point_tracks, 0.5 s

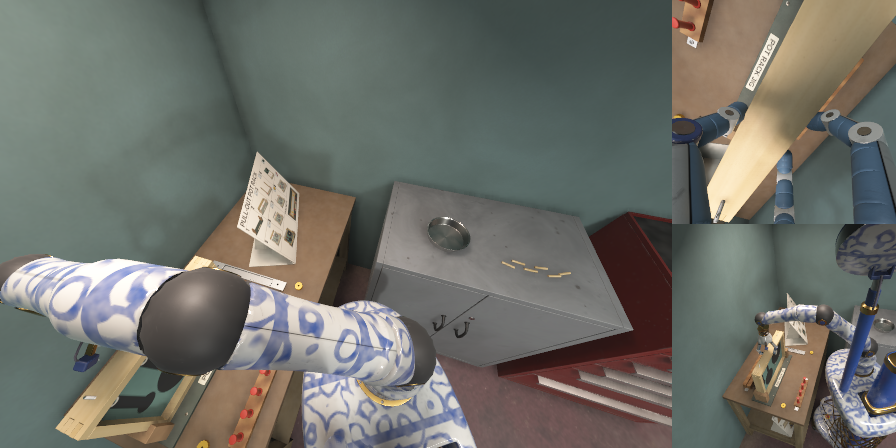R -444 236 521, -2 62 79, -96 -24 16, 59, tips 0 -48 146, 26 18 145, -28 17 146. Base. Camera 834, 0 -63 -78
0: (103.1, 308.1, 0.427)
1: (158.0, 329.9, 0.515)
2: (130.3, 319.5, 0.527)
3: (0.000, -0.048, 0.146)
4: (0.026, 0.018, 0.145)
5: (-0.028, 0.017, 0.146)
base: (0.000, 0.000, 0.000)

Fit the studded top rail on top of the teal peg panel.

0: (103.6, 307.6, 0.427)
1: (159.5, 329.9, 0.515)
2: (129.1, 318.5, 0.528)
3: (0.000, -0.052, 0.147)
4: (0.028, 0.020, 0.146)
5: (-0.031, 0.019, 0.146)
